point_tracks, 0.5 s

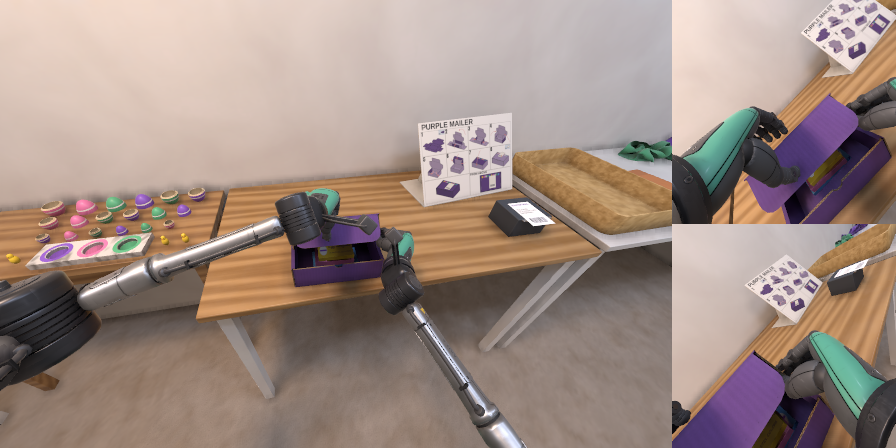R 112 25 637, -47 -26 84, 86 -34 38, 0, tips 17 38 124, 21 53 126, 4 52 125, -12 57 121, -28 50 109. L -13 -2 579, 5 49 87, -17 87 -47, 56, tips 15 -12 124, 21 -82 126, 4 -83 126, -13 -83 121, -27 -85 109. Base. Head 0 35. Camera 560, 0 -76 -65
0: (412.0, 248.7, 0.536)
1: (375.0, 233.9, 0.633)
2: (381.1, 231.2, 0.641)
3: (0.017, 0.038, 0.124)
4: (0.021, 0.053, 0.126)
5: (0.004, 0.052, 0.125)
6: (-0.012, 0.057, 0.121)
7: (-0.028, 0.050, 0.109)
10: (325.1, 192.0, 0.474)
11: (326.6, 236.6, 0.561)
12: (332.5, 208.9, 0.596)
13: (0.015, -0.012, 0.124)
14: (0.021, -0.082, 0.126)
15: (0.004, -0.083, 0.126)
16: (-0.013, -0.083, 0.121)
17: (-0.027, -0.085, 0.109)
base: (0.000, 0.000, 0.000)
head: (0.000, 0.619)

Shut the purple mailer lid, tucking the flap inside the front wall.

0: (411.8, 248.6, 0.537)
1: (374.7, 234.0, 0.635)
2: (380.8, 231.2, 0.642)
3: (0.014, 0.054, 0.118)
4: (0.020, 0.041, 0.122)
5: (0.004, 0.050, 0.123)
6: (-0.012, 0.058, 0.121)
10: (326.8, 190.5, 0.508)
11: (326.9, 236.2, 0.583)
12: (332.0, 215.1, 0.622)
13: (0.015, -0.011, 0.124)
15: (0.004, -0.082, 0.126)
16: (-0.013, -0.082, 0.121)
17: (-0.028, -0.084, 0.109)
head: (0.002, 0.621)
